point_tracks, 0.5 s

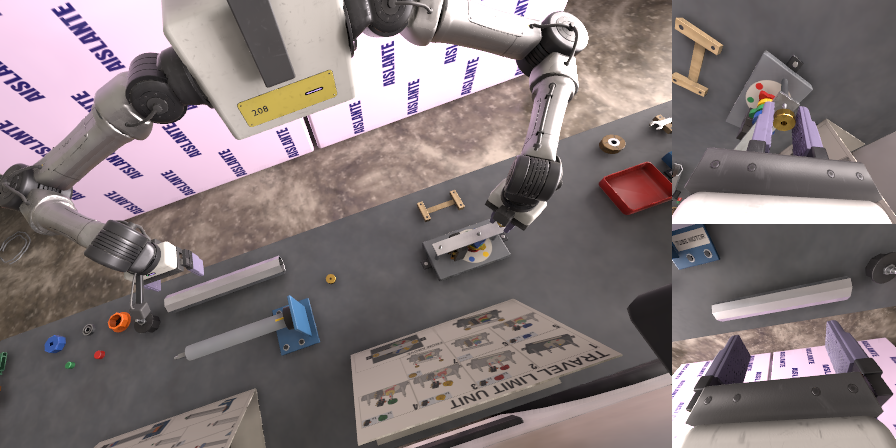R -359 114 725, 18 43 89, -94 33 3, 94. L 388 -9 741, 17 43 89, 67 61 -43, 25. Base. Camera 851, -18 -43 -89
0: (137.8, 255.4, 0.619)
1: (199.6, 265.2, 0.724)
2: (152.6, 281.9, 0.727)
10: (521.0, 192.2, 0.635)
11: (512.2, 225.0, 0.731)
12: (494.7, 213.1, 0.750)
base: (0.000, 0.000, 0.000)

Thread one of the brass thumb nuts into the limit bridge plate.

10: (519.2, 195.8, 0.645)
11: (505.9, 224.3, 0.748)
12: (498.3, 219.1, 0.756)
